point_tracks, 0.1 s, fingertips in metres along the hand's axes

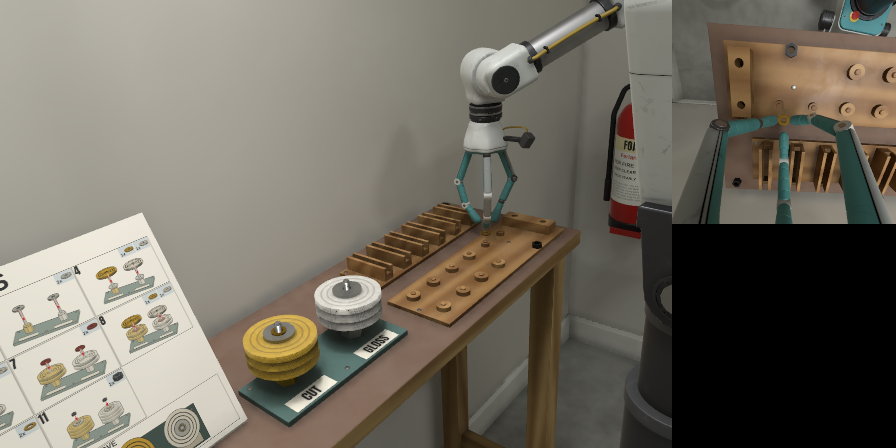R 299 -10 1168, 10 91 39, -93 23 -28, 22, tips 0 -18 199, 15 9 199, -15 8 199. Base. Camera 515, -10 -91 -39
0: (484.6, 160.6, 1.121)
1: (493.7, 215.8, 1.174)
2: (475.6, 220.5, 1.162)
3 thumb: (0.000, -0.018, 0.199)
4 index: (0.015, 0.009, 0.199)
5 middle: (-0.015, 0.008, 0.199)
base: (0.000, 0.000, 0.000)

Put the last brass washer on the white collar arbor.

0: (484.6, 162.1, 1.121)
1: (493.7, 217.1, 1.175)
2: (475.4, 221.8, 1.163)
5 middle: (-0.015, 0.009, 0.200)
